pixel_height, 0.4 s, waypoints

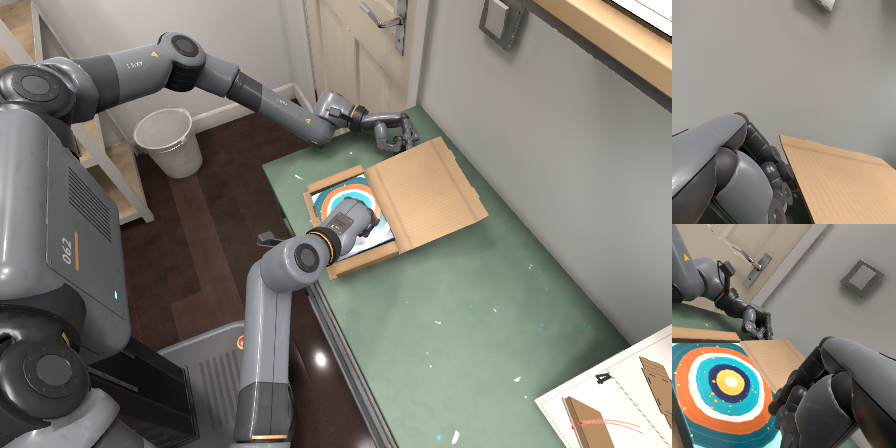R -2 673 424, 28 91 30, 54 -41 73, 0, tips 24 43 81, 23 47 124, 6 44 75, -13 40 67. L 125 716 651, 47 42 -78, -87 34 -35, 0, tips 23 -44 81, 24 -48 124, 6 -44 75, -13 -40 67. Base. Camera 756, -5 84 54, 100 6 0

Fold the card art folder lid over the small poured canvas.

R315226058509484500501t500500500i500500500m500500500r500500500 L409151040t500499500i500498501m500500500r500500501 B500500500
